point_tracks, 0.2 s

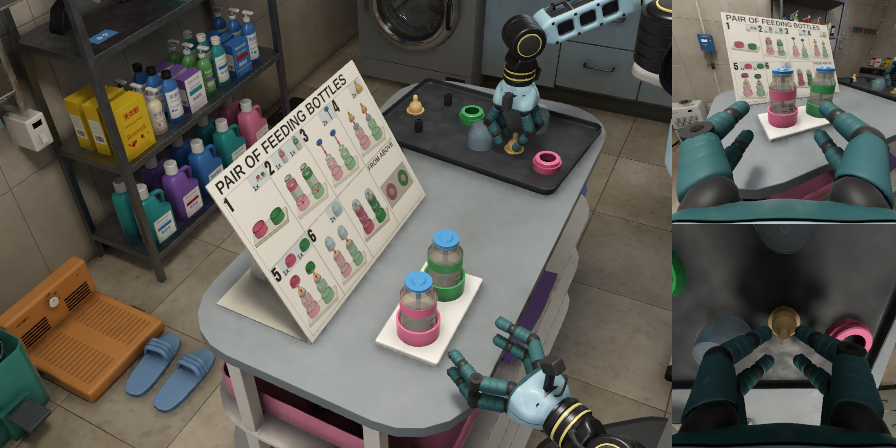R 362 -176 1398, 7 76 64, 80 34 -49, 23, tips 18 -20 131, 19 19 130, -19 18 131, -19 -19 130. L 200 175 942, -60 -49 64, 80 -43 42, 72, tips 19 44 131, 19 -44 131, -19 -44 131, -19 44 131. Base. Camera 832, -7 -76 -64
0: (516.9, 85.2, 1.320)
1: (501.3, 134.3, 1.408)
2: (520.6, 140.2, 1.387)
3: (0.018, -0.020, 0.131)
4: (0.019, 0.019, 0.130)
5: (-0.019, 0.018, 0.131)
6: (-0.019, -0.019, 0.130)
10: (548.5, 406.5, 0.866)
11: (502.6, 332.8, 0.962)
12: (455.4, 366.4, 0.923)
13: (0.019, 0.044, 0.131)
14: (0.019, -0.044, 0.131)
15: (-0.019, -0.044, 0.131)
16: (-0.019, 0.044, 0.131)
base: (0.000, 0.000, 0.000)

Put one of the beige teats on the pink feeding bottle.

0: (516.8, 85.6, 1.320)
1: (501.2, 134.7, 1.408)
2: (520.4, 140.6, 1.387)
3: (0.018, -0.021, 0.131)
4: (0.019, 0.020, 0.130)
5: (-0.019, 0.019, 0.131)
6: (-0.019, -0.021, 0.130)
10: (548.5, 406.5, 0.866)
11: (502.8, 332.8, 0.962)
12: (455.3, 366.6, 0.923)
13: (0.019, 0.045, 0.131)
